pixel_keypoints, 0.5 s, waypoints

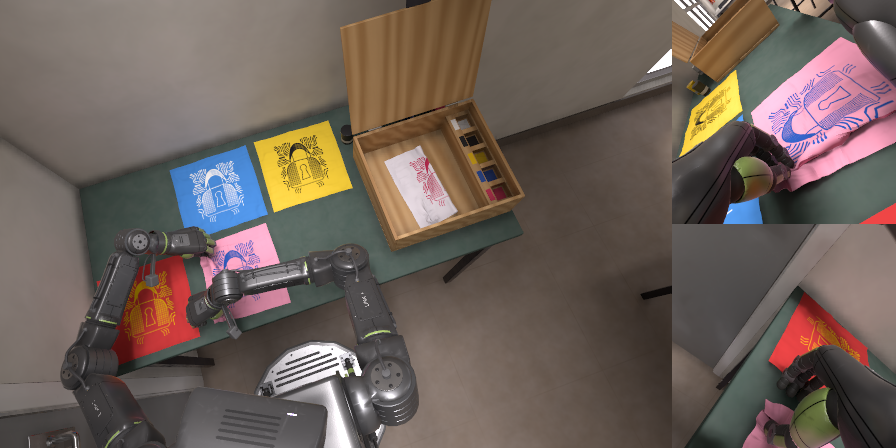R -342 259 1170, 3 31 95, -94 33 -8, 37, tips 15 20 124, 21 72 125, 4 71 125, -12 71 122, -28 73 109. L -382 89 1214, 3 33 94, -95 30 -7, 0, tips 15 -58 121, 22 -66 126, 3 -62 124, -13 -59 121, -27 -60 109. Base. Camera 1194, -3 -32 -95

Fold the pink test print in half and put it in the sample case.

R365630502387633501372642502t500507500i500492500m500490500r500490500l500490500 L352527500363546500370543500t504476486i497522493m501507497r500499500l500500500 B500500500
